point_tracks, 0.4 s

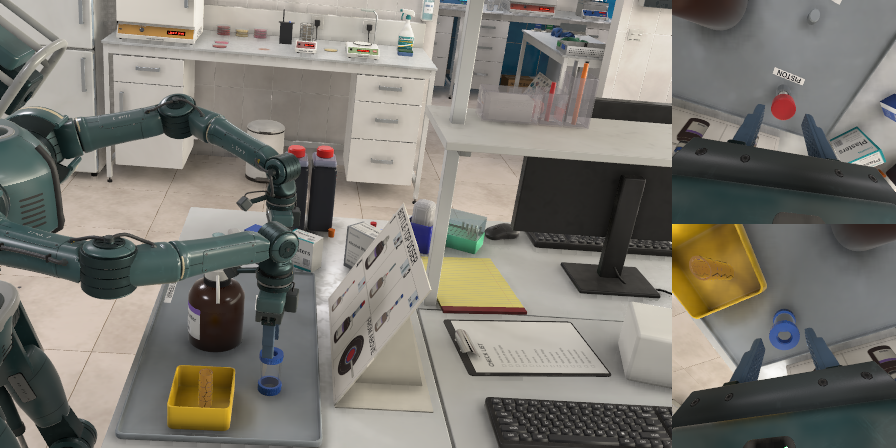R -123 223 1446, -9 92 39, 8 -39 92, 57. L -135 70 1749, -10 91 40, -18 -41 89, 53. Base. Camera 891, 9 -92 -39
0: (273.4, 284.9, 1.399)
1: (266.3, 352.2, 1.411)
2: (272.9, 330.7, 1.482)
10: (279.1, 205.1, 1.701)
11: (273.8, 246.6, 1.781)
12: (277.4, 260.9, 1.716)
base: (0.000, 0.000, 0.000)

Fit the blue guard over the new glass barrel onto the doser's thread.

0: (273.3, 284.9, 1.399)
1: (266.3, 352.2, 1.411)
2: (272.9, 330.7, 1.482)
10: (278.8, 207.6, 1.703)
11: (273.6, 249.0, 1.784)
12: (277.1, 263.3, 1.718)
